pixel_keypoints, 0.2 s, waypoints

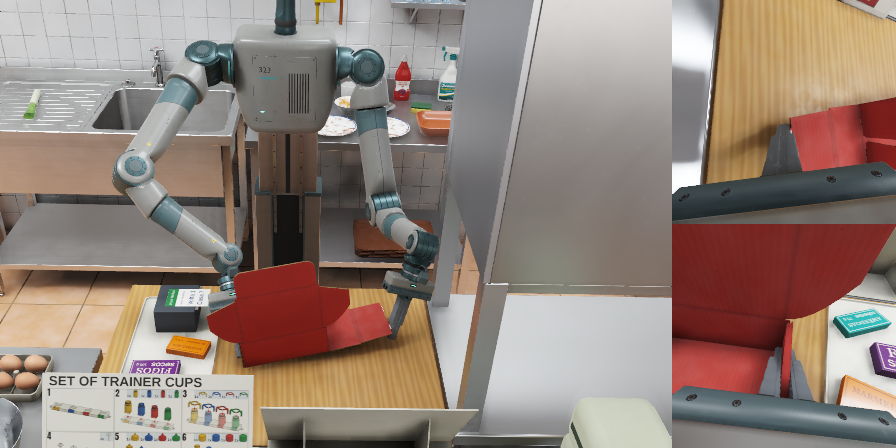R -242 332 1793, 20 92 -32, -98 17 -12, 9. L 150 296 1867, -30 93 20, -91 -22 -35, 0. Base. Camera 1264, 3 -85 -53

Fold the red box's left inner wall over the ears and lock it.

R402623501411689500404690501 L560585489544646487550649487 B500500500
